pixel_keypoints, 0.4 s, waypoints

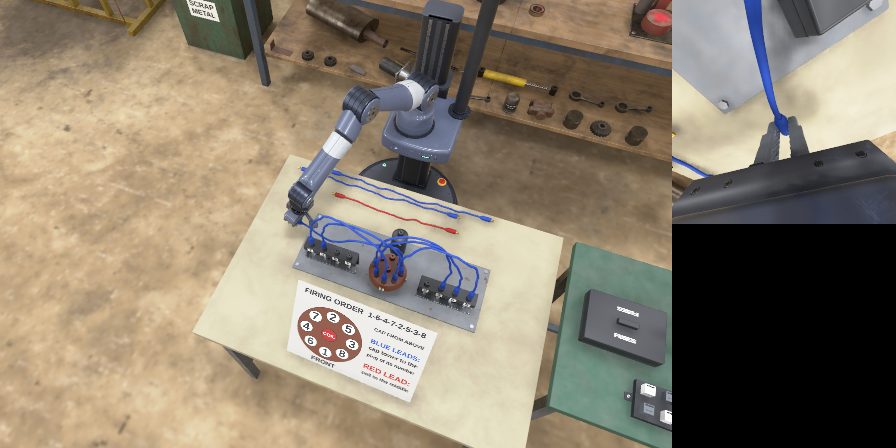R -141 -13 1709, -13 37 92, -60 71 -37, 15. Base. Camera 1529, -3 -49 -87

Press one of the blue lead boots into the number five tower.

R455405501461433495458438498 B500500500
